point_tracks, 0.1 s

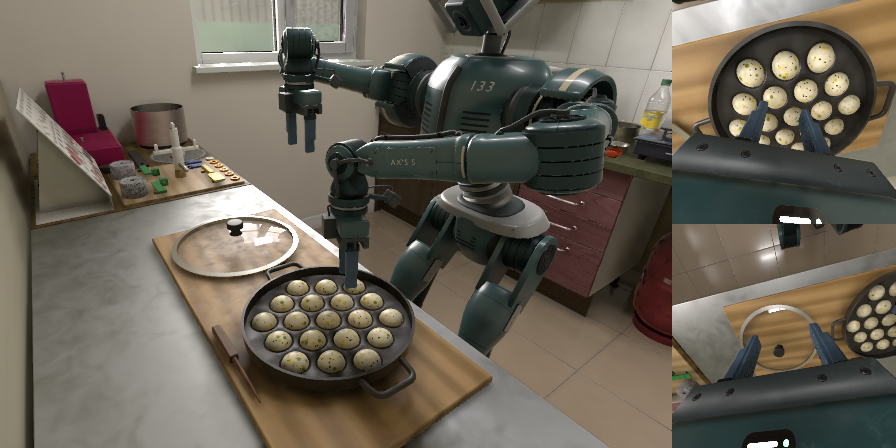R -81 -188 918, -2 89 45, 57 38 -73, 68. L 21 90 719, 0 93 36, 17 35 -92, 44. Base. Camera 508, 2 -89 -45
0: (298.5, 87.7, 0.864)
1: (290.5, 137.8, 0.950)
2: (309.9, 146.4, 0.885)
10: (347.7, 210.2, 0.676)
11: (350.5, 281.4, 0.689)
12: (343.4, 264.8, 0.749)
base: (0.000, 0.000, 0.000)

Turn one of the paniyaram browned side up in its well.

0: (298.7, 87.5, 0.864)
1: (290.7, 137.7, 0.949)
2: (310.1, 146.3, 0.885)
10: (344.2, 212.3, 0.688)
11: (345.4, 282.7, 0.699)
12: (341.4, 266.6, 0.759)
